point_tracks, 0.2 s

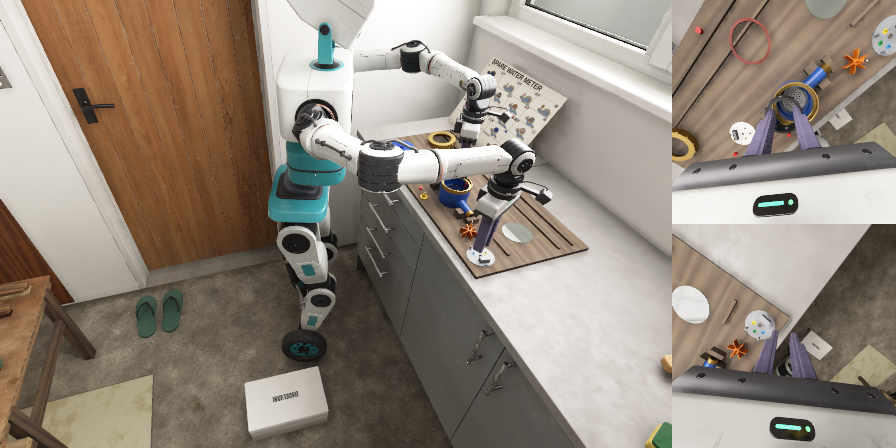R 373 51 986, -2 74 67, -72 46 -52, 22. L 392 -177 1220, -1 75 66, -33 62 -71, 33. Base. Camera 1719, 2 -74 -67
0: (494.9, 206.7, 0.905)
1: (485.3, 238.9, 0.997)
2: (476.7, 246.9, 0.975)
10: (468.1, 132.7, 1.141)
11: (458.1, 171.3, 1.202)
12: (459.9, 162.6, 1.239)
base: (0.000, 0.000, 0.000)

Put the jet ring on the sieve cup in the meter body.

0: (494.7, 206.6, 0.905)
1: (485.2, 238.9, 0.997)
2: (476.7, 246.9, 0.975)
10: (468.1, 132.6, 1.141)
11: (458.0, 171.5, 1.201)
12: (459.9, 162.5, 1.240)
base: (0.000, 0.000, -0.022)
